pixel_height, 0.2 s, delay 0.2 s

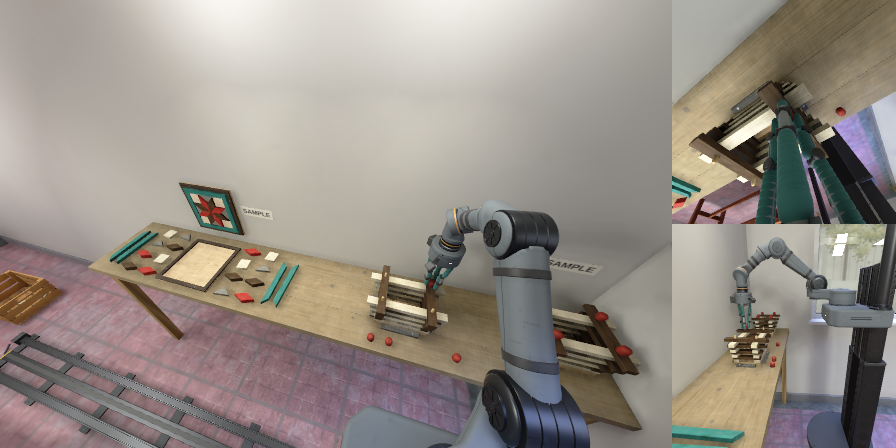R 361 703 509, 0 100 0, 99 0 -14, 24. Base. Camera 868, 0 64 77, 100 0 0

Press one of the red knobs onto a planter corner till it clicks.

R431281167499500500514 B500500500
